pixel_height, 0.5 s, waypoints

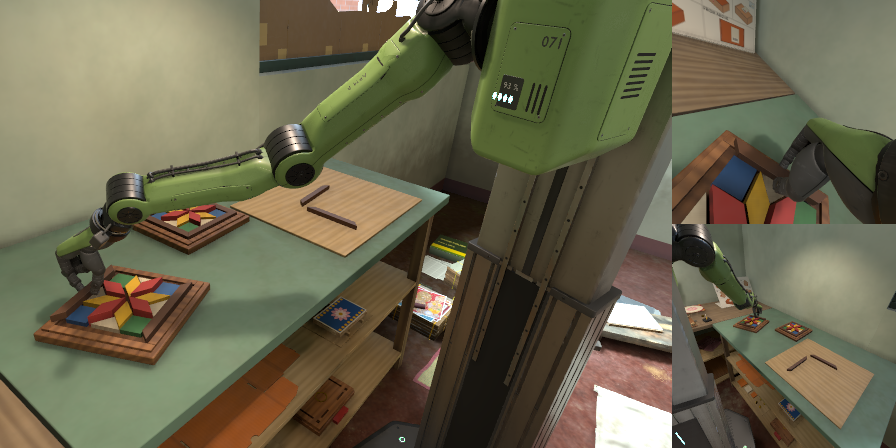R -423 527 665, 0 100 0, -98 0 19, 5, tips 15 33 124, 15 61 125, 7 45 62, -10 43 56. Base. Camera 572, 4 47 88, 100 -9 0

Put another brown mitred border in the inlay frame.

R091287045500500500495t501507498i501491497m500500500r500500500 B500500500
